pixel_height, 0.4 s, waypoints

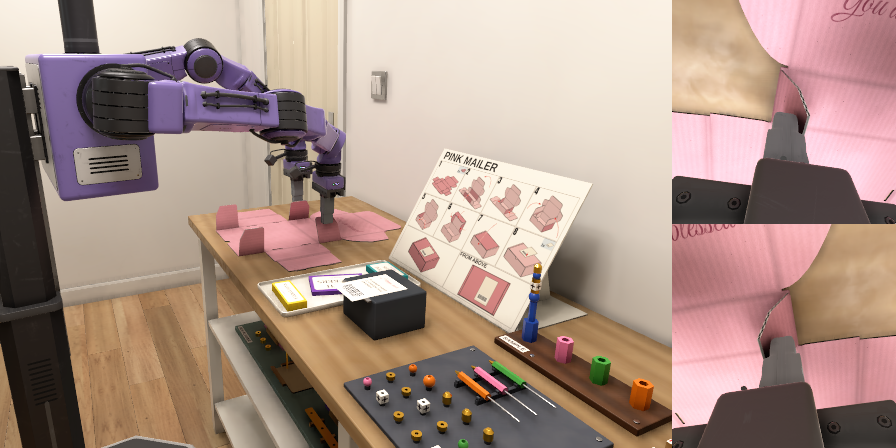R -23 410 1360, -2 100 3, 44 4 -90, 0. L -115 410 1546, 2 100 -3, 44 -4 -90, 0. Base. Camera 474, 0 30 95, 100 0 0

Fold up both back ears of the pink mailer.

R321226030507500502500 L301213031493500496500 B500500501
